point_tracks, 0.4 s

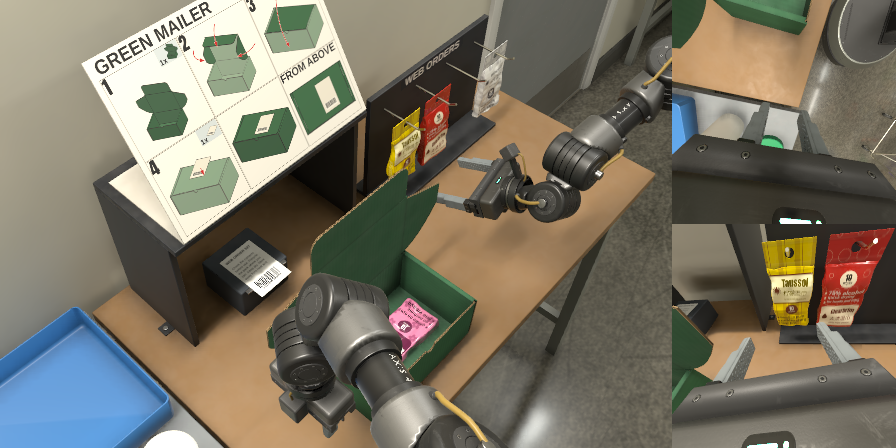R 222 -84 1421, -75 -21 63, 56 -70 44, 87. L -26 270 1041, 5 61 79, 73 52 -44, 40. Base. Camera 1190, 0 -64 -76
0: (507.3, 190.4, 1.345)
1: (437.0, 198.6, 1.398)
2: (464.7, 160.4, 1.444)
10: (309.6, 377.7, 0.946)
11: (331.8, 429.5, 1.028)
12: (300.9, 402.2, 1.055)
base: (0.000, 0.000, 0.000)

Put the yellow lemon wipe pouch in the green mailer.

0: (483.6, 190.6, 1.383)
1: (415.1, 182.8, 1.427)
2: (449.5, 154.0, 1.478)
10: (309.8, 377.7, 0.946)
11: (331.9, 429.5, 1.028)
12: (301.1, 402.2, 1.055)
